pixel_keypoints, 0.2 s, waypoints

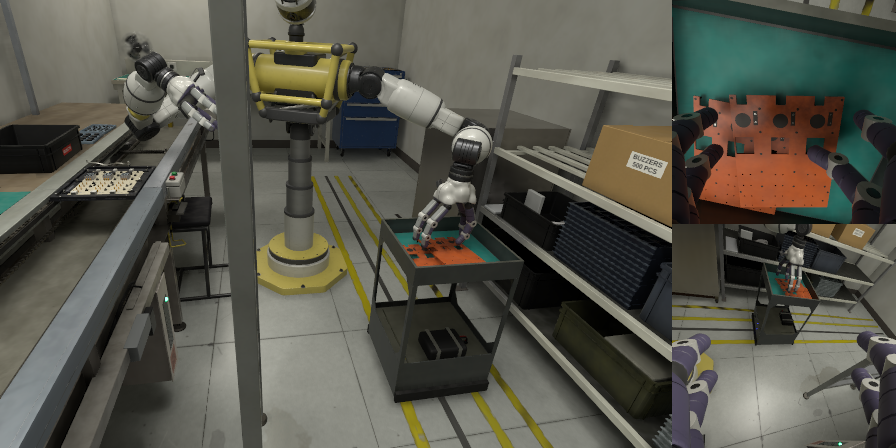R -423 -379 1465, 79 61 7, -1 13 -99, 202, tips 29 -117 235, 29 116 235, -29 116 235, -29 -116 235. L 418 50 1494, -12 90 42, 93 -5 37, 192, tips 29 111 235, 29 -106 235, -29 -106 235, -29 49 235. Camera 1287, 5 -90 -44

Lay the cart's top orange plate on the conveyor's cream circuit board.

R363320500 L614476502627516499584521503t500500500i500501500m500500500r500499500
